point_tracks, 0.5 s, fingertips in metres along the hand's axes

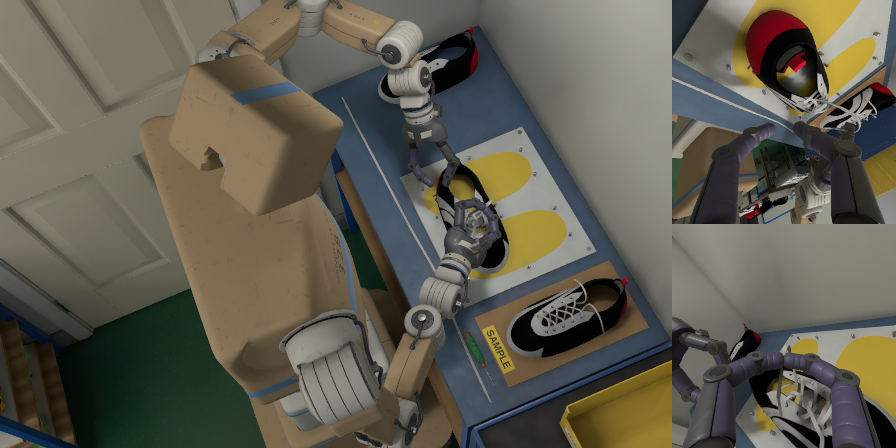R 303 -38 1658, 45 -75 48, 75 61 24, 0, tips 0 -7 130, 0 6 131. L 211 -91 1709, 29 82 50, 86 1 -51, 20, tips 0 19 146, 0 -18 146. Base. Camera 1660, -12 -41 -90
0: (462.3, 249.9, 1.601)
1: (481.3, 201.2, 1.655)
2: (488.4, 207.3, 1.660)
3 thumb: (0.000, -0.007, 0.130)
4 index: (0.000, 0.006, 0.131)
10: (422.8, 128.9, 1.649)
11: (445.3, 179.0, 1.698)
12: (427.8, 179.4, 1.719)
13 thumb: (0.000, 0.019, 0.146)
14 index: (0.000, -0.018, 0.146)
base: (0.000, 0.000, 0.000)

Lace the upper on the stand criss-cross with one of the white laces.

0: (464.9, 243.3, 1.608)
1: (483.2, 195.0, 1.663)
2: (490.3, 201.0, 1.668)
3 thumb: (0.000, -0.002, 0.127)
4 index: (0.000, -0.002, 0.125)
10: (422.8, 128.9, 1.649)
11: (445.4, 179.1, 1.698)
12: (427.8, 179.5, 1.719)
13 thumb: (0.000, 0.018, 0.146)
14 index: (0.000, -0.017, 0.147)
